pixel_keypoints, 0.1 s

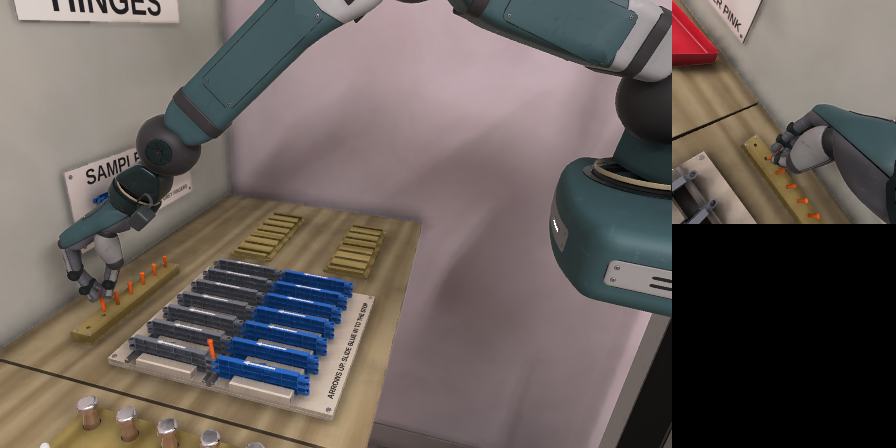R -329 92 626, -4 91 41, -100 -5 0, 0, tips 15 40 124, 24 54 125, 7 52 125. Base. Camera 414, 4 -91 -41

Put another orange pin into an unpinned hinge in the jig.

R250454481t500503499i499498499m500499499 B500500500
